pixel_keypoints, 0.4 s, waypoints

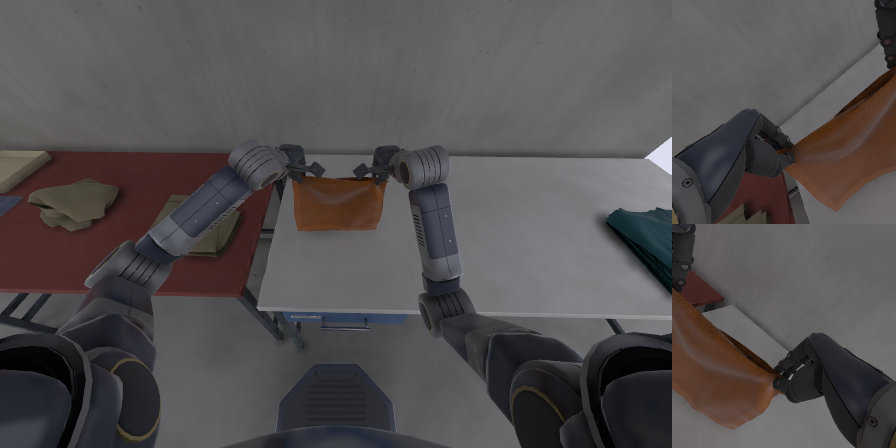R 116 -131 625, -4 35 94, -12 -93 34, 4, tips 15 34 125, 22 54 127, 4 53 128, -13 47 122, -27 49 110. L -101 -134 627, 5 35 93, -15 93 -34, 1, tips 16 -36 125, 22 -54 126, 5 -51 125, -13 -47 121, -27 -49 109. Base. Head 0 52. Camera 1482, 0 -62 -79

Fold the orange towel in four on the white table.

R551386500541432503540425498t506542477i495472486m501483490r500500500l500500500 L453384500463430502464424498t505458476i496526487m500511494r500500500l500500500 E499500
